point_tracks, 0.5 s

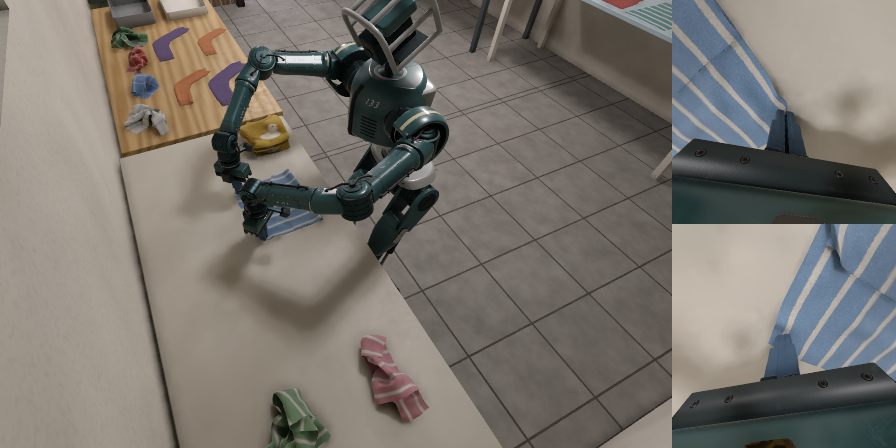R -337 -116 1394, 3 65 76, 93 25 -26, 0. L -230 37 1273, 0 60 80, -35 75 -56, 2. Base. Camera 1879, 1 -64 -77
0: (230.0, 163.2, 1.303)
1: (235.5, 188.9, 1.396)
2: (240.5, 190.3, 1.391)
10: (256.7, 210.9, 1.177)
11: (261.0, 237.3, 1.267)
12: (264.1, 232.1, 1.279)
base: (0.000, 0.000, 0.000)

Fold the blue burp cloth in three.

0: (228.8, 161.1, 1.297)
1: (232.6, 186.6, 1.392)
2: (241.4, 188.9, 1.383)
10: (257.0, 211.8, 1.181)
11: (261.5, 237.9, 1.270)
12: (264.5, 232.7, 1.282)
